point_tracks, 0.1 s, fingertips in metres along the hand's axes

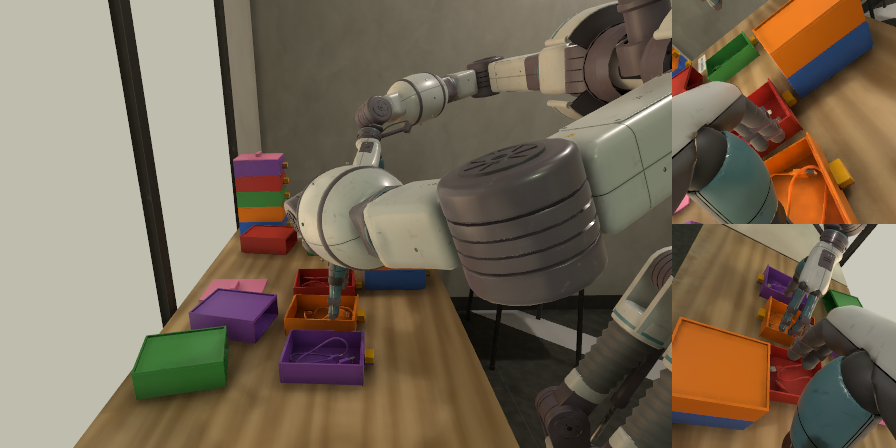R 93 -61 1205, 4 95 31, -36 31 -88, 119, tips 22 -19 149, 30 135 151, 6 135 152. L 2 152 952, 3 95 30, -11 30 -95, 116, tips 21 10 153, 30 -126 155, 5 -128 155. Base. Camera 509, -3 -95 -31
0: (368.4, 156.5, 1.168)
1: (376.4, 194.1, 1.267)
2: (361.6, 207.5, 1.144)
3 thumb: (0.022, -0.019, 0.149)
4 index: (0.030, 0.135, 0.151)
5 middle: (0.006, 0.135, 0.152)
10: (334.3, 241.4, 0.916)
11: (332.4, 309.4, 0.888)
12: (339.0, 280.5, 1.016)
13 thumb: (0.021, 0.010, 0.153)
14 index: (0.030, -0.126, 0.155)
15 middle: (0.005, -0.128, 0.155)
base: (0.000, 0.000, 0.000)

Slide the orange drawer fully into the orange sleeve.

0: (368.5, 156.4, 1.167)
1: (376.4, 194.0, 1.266)
2: (361.6, 207.4, 1.143)
10: (335.8, 247.7, 0.921)
11: (333.6, 315.0, 0.896)
12: (340.3, 285.8, 1.021)
13 thumb: (0.021, 0.008, 0.154)
15 middle: (0.005, -0.126, 0.155)
